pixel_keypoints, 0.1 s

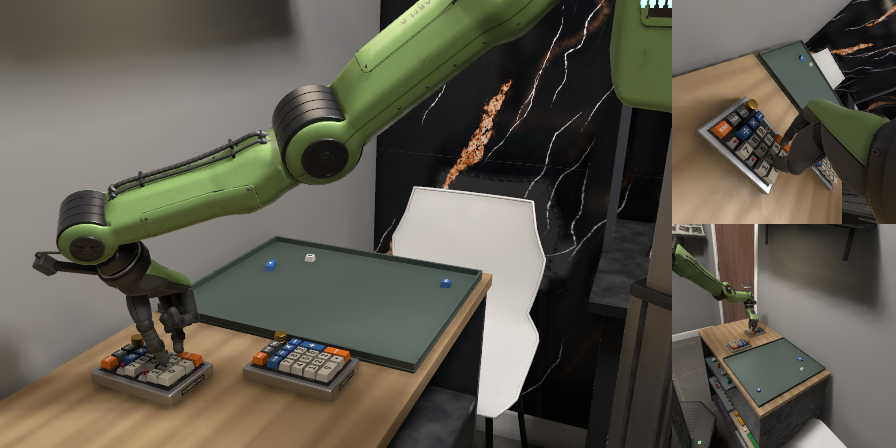R -225 169 919, 21 96 16, 32 -23 92, 10, tips 15 29 125, 15 65 126, 7 43 74, -10 40 66. Base. Camera 500, 1 -95 -31

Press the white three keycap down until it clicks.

R306561501324694492338680497t500500500i500500500m500500500r500500500 B500500500
